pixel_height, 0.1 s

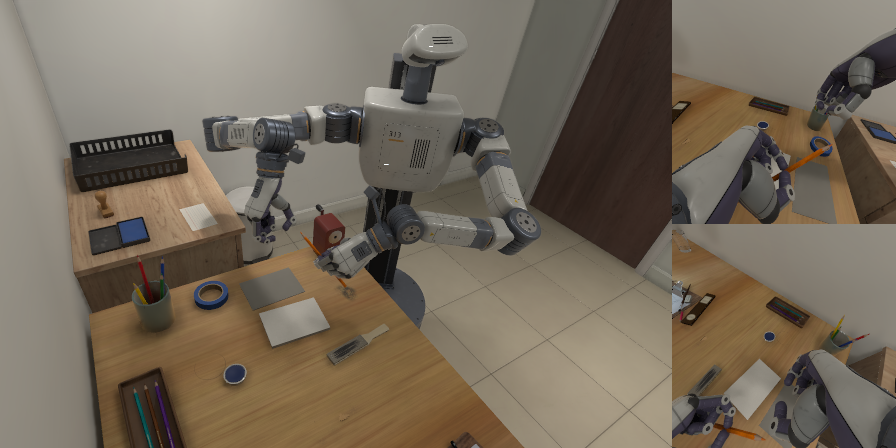R -83 560 697, 44 90 -4, -69 31 -65, 13, tips 17 27 106, 18 67 108, 6 43 74, -10 40 65, -22 39 59. L 6 631 703, -65 66 39, 52 2 85, 0, tips 17 -36 106, 19 -52 108, 7 -45 63, -10 -42 56, -22 -42 51. Camera 732, 4 59 80, 100 -7 0

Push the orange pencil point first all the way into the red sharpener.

R280236169501498502501t500500500i500500500m500500500r500500501l500500500 L326260088486511490500t502483489i503514490m500500500r500501501l501500500
